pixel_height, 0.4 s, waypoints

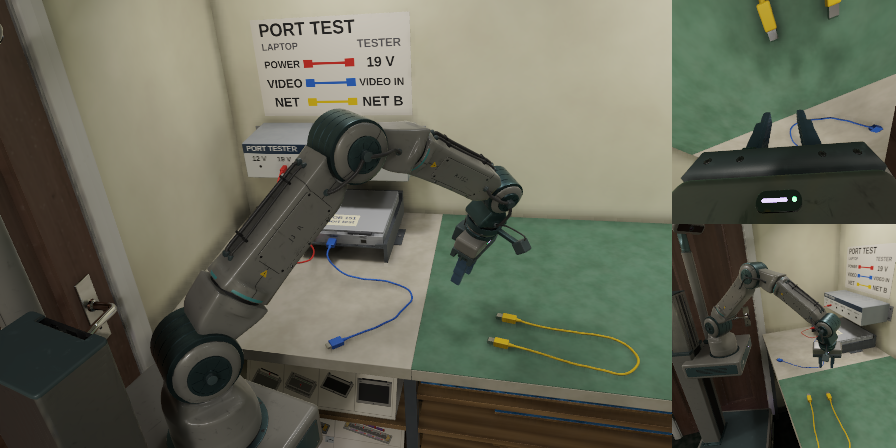R 202 691 973, -24 95 19, -63 0 -78, 36. Camera 781, -5 49 87, 100 9 0

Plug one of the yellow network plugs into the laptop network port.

R512291076499473500500
